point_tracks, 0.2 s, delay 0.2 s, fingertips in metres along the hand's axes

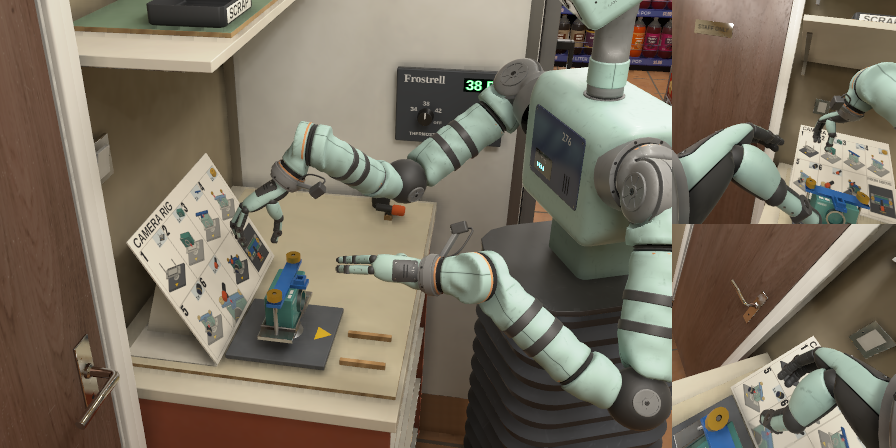R -141 27 1381, -4 88 47, -98 5 -17, 42, tips 12 12 104, 18 66 105, 3 66 106. L 54 67 1256, -42 2 91, 91 5 42, 81, tips 13 10 103, 18 -89 104, 3 -89 105. Base. Camera 952, -1 -88 -48
0: (257.3, 178.2, 1.325)
1: (274.8, 237.0, 1.386)
2: (241.1, 238.7, 1.376)
3 thumb: (0.012, 0.012, 0.104)
4 index: (0.018, 0.066, 0.105)
5 middle: (0.003, 0.066, 0.106)
10: (403.5, 265.2, 1.148)
11: (393.5, 263.7, 1.278)
12: (339.9, 262.3, 1.235)
13 thumb: (0.013, 0.010, 0.103)
14 index: (0.018, -0.089, 0.104)
15 middle: (0.003, -0.089, 0.105)
base: (0.000, 0.000, 0.000)

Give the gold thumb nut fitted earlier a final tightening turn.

0: (268.4, 194.0, 1.321)
1: (288.1, 250.1, 1.386)
2: (255.4, 256.0, 1.369)
10: (403.6, 265.1, 1.148)
11: (393.5, 263.6, 1.278)
12: (340.0, 262.2, 1.235)
